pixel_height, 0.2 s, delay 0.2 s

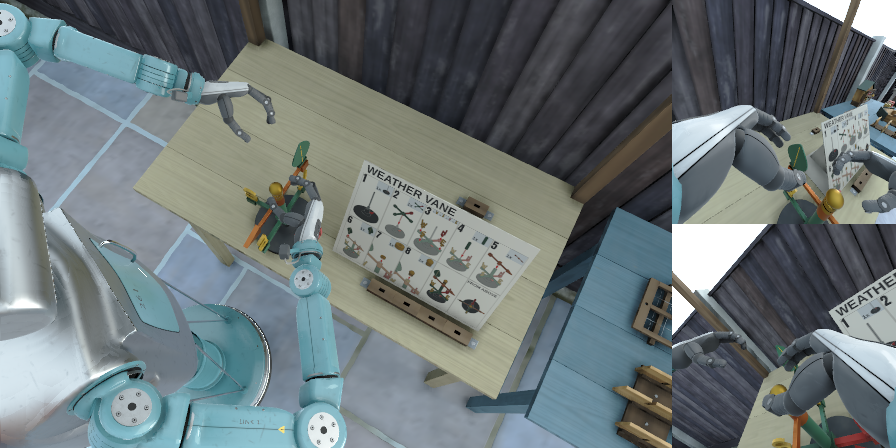R -124 998 449, -70 17 70, 71 0 71, 50, tips 15 14 124, 24 79 125, 7 79 125. L -179 934 573, 52 64 -57, -74 0 -67, 50, tips 15 -14 125, 24 -79 125, 6 -79 125. Base. Camera 1266, -1 94 35, 100 1 0

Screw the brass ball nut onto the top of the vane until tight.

R279190253500500500489t500506500i500496500m500495500 L257126332500500500500t500500500i500499500m500500500 B500500500
